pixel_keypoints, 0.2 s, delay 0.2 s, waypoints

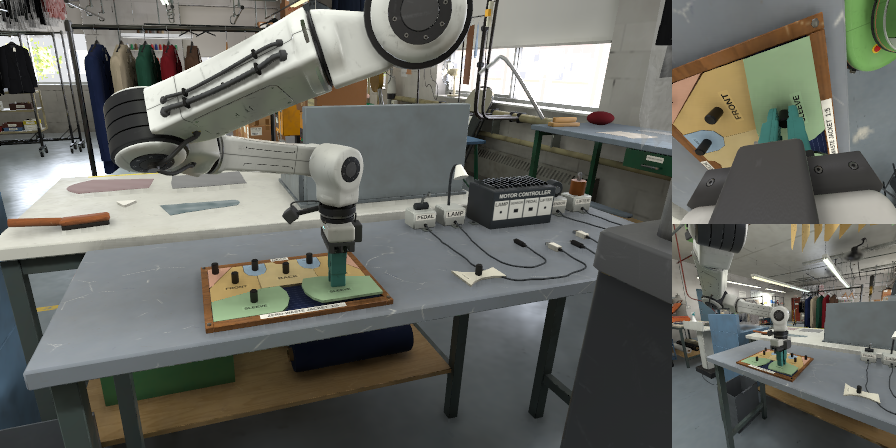R 2 106 893, 0 94 34, 19 33 -93, 14. Base. Camera 1295, 1 -94 -33

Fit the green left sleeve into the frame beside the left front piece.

R500495503499577496500583510 B500500500
